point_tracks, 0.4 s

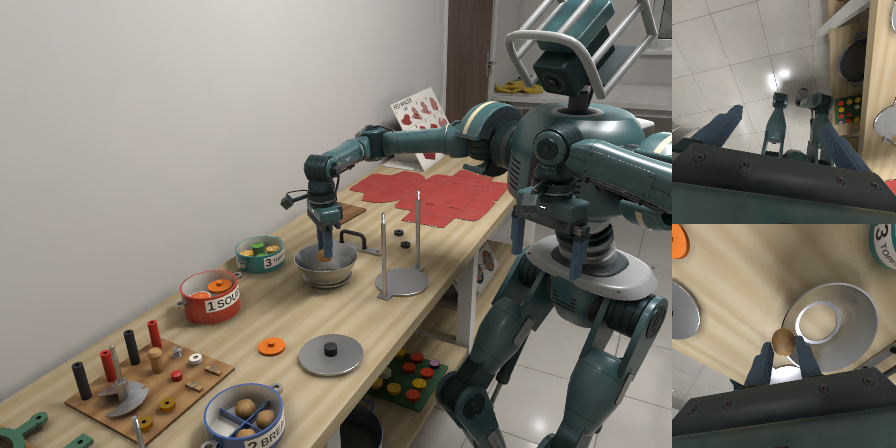R -26 62 1345, 5 91 40, -35 -36 86, 31. L 369 62 966, 5 91 40, -55 -31 78, 110. Base. Camera 1526, -5 -91 -40
0: (321.6, 202.9, 1.296)
1: (327.9, 252.5, 1.323)
2: (320.9, 244.1, 1.367)
10: (551.2, 194.8, 0.917)
11: (514.2, 245.8, 1.016)
12: (576.8, 272.3, 0.915)
base: (0.000, 0.000, 0.000)

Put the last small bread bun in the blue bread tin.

0: (321.4, 203.1, 1.296)
1: (327.7, 252.5, 1.323)
2: (320.9, 244.3, 1.366)
10: (551.0, 195.1, 0.917)
11: (514.1, 246.0, 1.016)
12: (576.6, 272.6, 0.915)
base: (0.101, 0.046, -0.001)
